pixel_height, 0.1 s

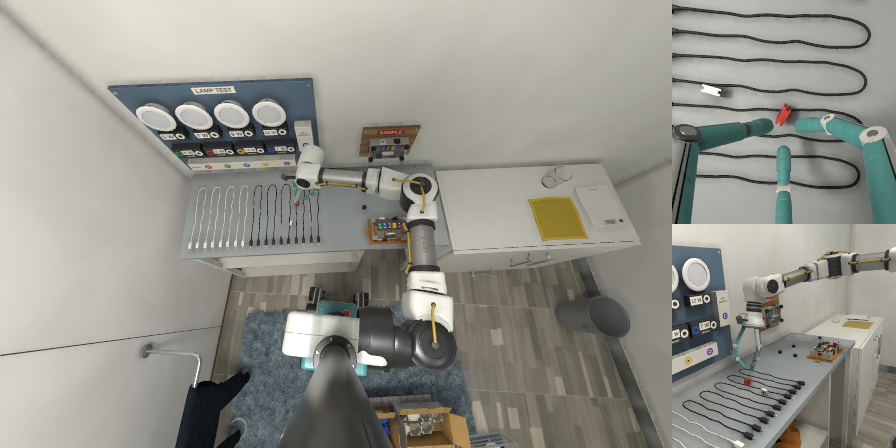R -162 974 476, -27 96 -3, 37 13 92, 26, tips 0 -19 199, 17 10 200, -17 9 200. Base. Camera 1044, 0 94 34, 100 0 0

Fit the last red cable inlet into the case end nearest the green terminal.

R298197066501499501501t500501500i501500500m500500500 B500500500
